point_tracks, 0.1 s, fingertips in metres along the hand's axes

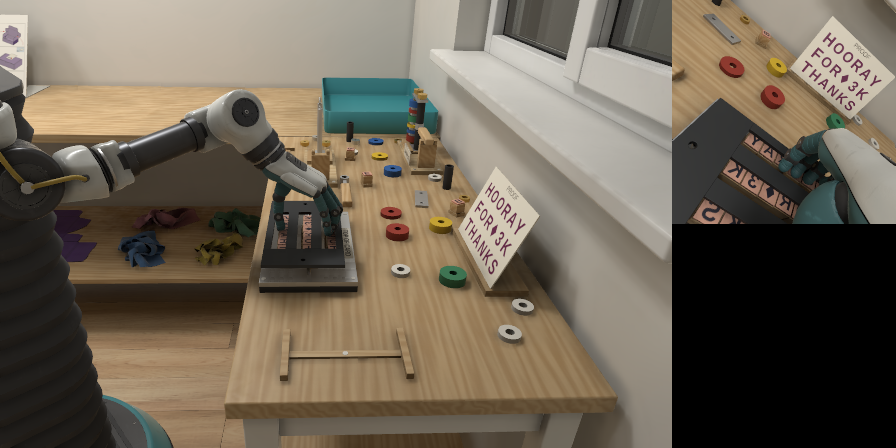R -55 -1 895, -2 89 46, 100 0 5, 66, tips 14 5 124, 21 85 125, 4 88 125, -13 88 122, -27 87 109. Base. Camera 473, 2 -89 -46
0: (303.4, 158.0, 0.840)
1: (279.2, 222.4, 0.893)
2: (328.2, 222.3, 0.897)
3 thumb: (0.014, 0.005, 0.124)
4 index: (0.021, 0.085, 0.125)
5 middle: (0.004, 0.088, 0.125)
6 ring: (-0.013, 0.088, 0.122)
7 little: (-0.027, 0.087, 0.109)
base: (0.000, 0.000, 0.000)

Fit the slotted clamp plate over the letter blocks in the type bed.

0: (303.6, 156.8, 0.839)
1: (278.8, 221.3, 0.892)
2: (328.9, 221.3, 0.897)
3 thumb: (0.014, 0.006, 0.124)
4 index: (0.021, 0.089, 0.125)
7 little: (-0.027, 0.088, 0.109)
